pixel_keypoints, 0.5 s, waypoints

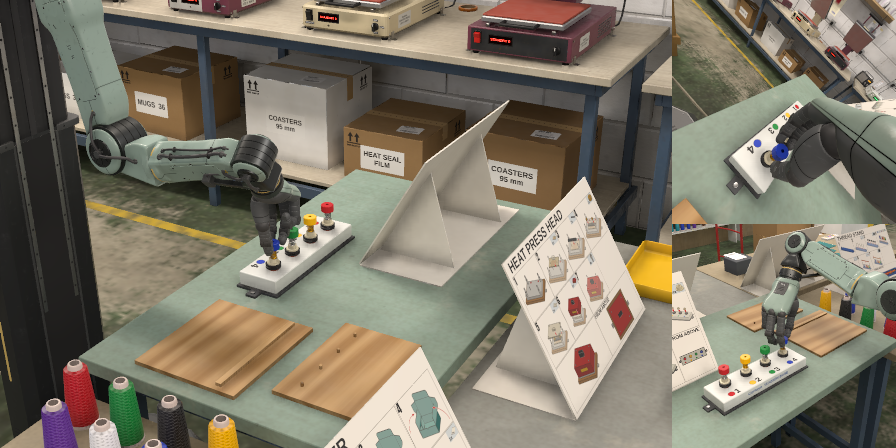R -127 35 1978, 2 90 43, 26 -42 87, 31, tips 20 32 148, 31 81 150, 8 81 150, -14 49 80. Base. Camera 988, -2 -90 -43

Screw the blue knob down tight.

R433443500432532502439517499t499500500i500500500m500500500r500500500 B500500500
